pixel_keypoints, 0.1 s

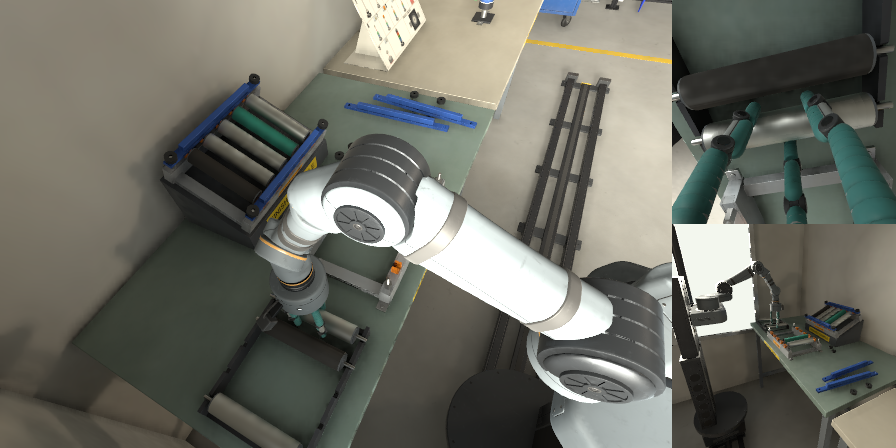R -49 207 797, 10 59 80, -99 9 6, 56. Base. Camera 799, -10 -59 -80

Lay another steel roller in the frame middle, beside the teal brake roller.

R469583477494620480463624479 B500500500
